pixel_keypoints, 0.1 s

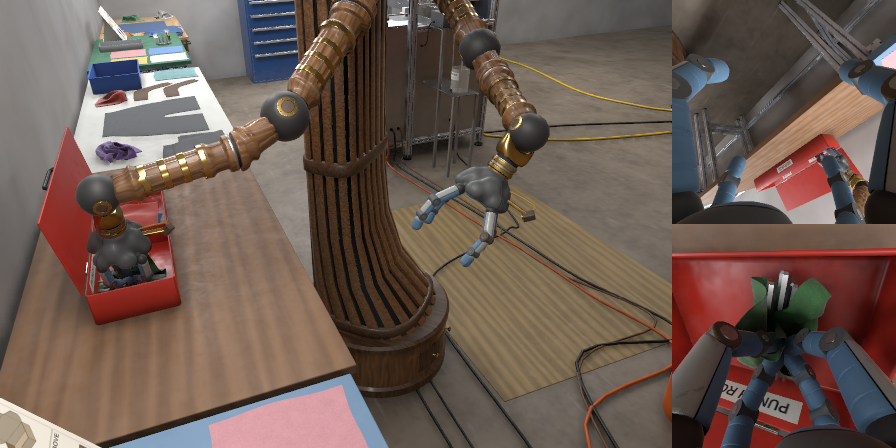R -488 128 1192, -8 65 75, -43 66 -62, 7, tips 0 -17 175, 10 -1 172, 0 9 173, -10 0 173. L 253 30 1131, -54 79 29, 29 50 -82, 160, tips 0 89 179, 90 0 179, 0 -90 179, -90 0 179. Base. Camera 1599, -3 -86 -51

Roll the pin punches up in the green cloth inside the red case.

R284533499299575497294584501t500513492i482500488m500482488r518500488 L642455500628550503593490498t500500500i501500499m500501500r500500499 B500500500
